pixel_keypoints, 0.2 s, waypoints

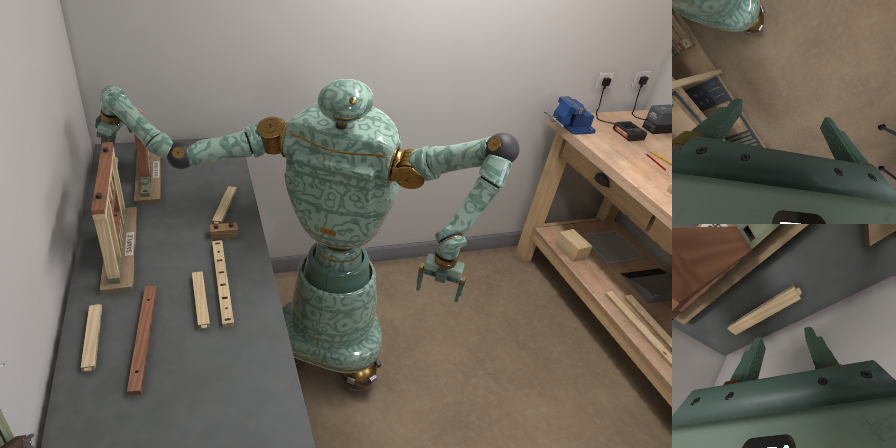R -808 -271 1967, -34 70 63, -10 64 -76, 56. L 316 210 1721, -7 80 60, 93 26 -24, 110. Base. Camera 2021, 7 -80 -60

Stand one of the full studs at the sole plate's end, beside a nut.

R276358500281385504263398508 L607556500621609500580590500 B500499501
